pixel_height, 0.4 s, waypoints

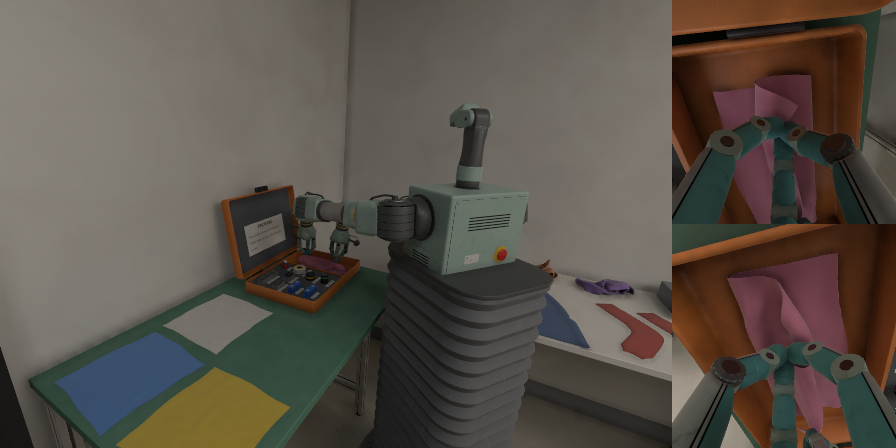R 22 556 1314, -13 99 5, -92 -10 -37, 0, tips 0 -5 148, 9 7 147, -6 4 148. L -117 546 1372, 1 97 24, 4 -24 97, 0, tips 0 4 147, 8 -3 148, -7 -4 149. Base. Camera 622, 1 28 96, 100 -4 0

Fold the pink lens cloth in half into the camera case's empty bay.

R335259064499500500503t500514492i484490490m516491489 L306251073499501501506t500487493i482508489m519511488 B500500500
